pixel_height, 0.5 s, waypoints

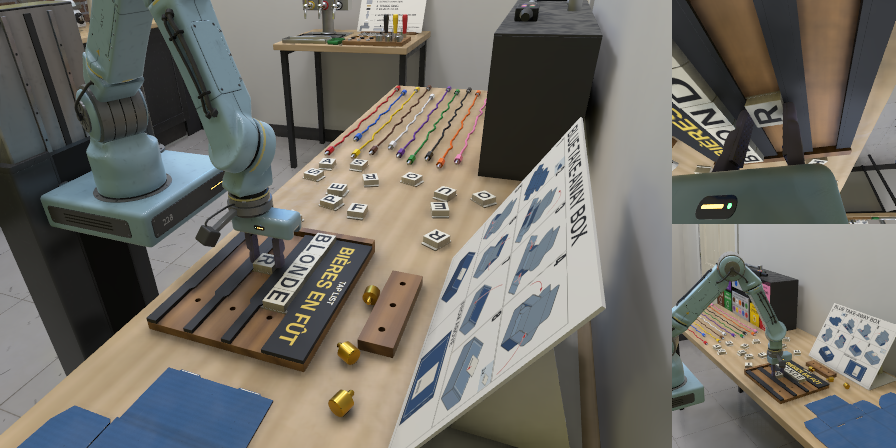R -147 436 671, 0 100 0, -93 0 38, 35. Base. Camera 473, -2 49 87, 100 4 0

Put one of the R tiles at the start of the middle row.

R281230035500500500465
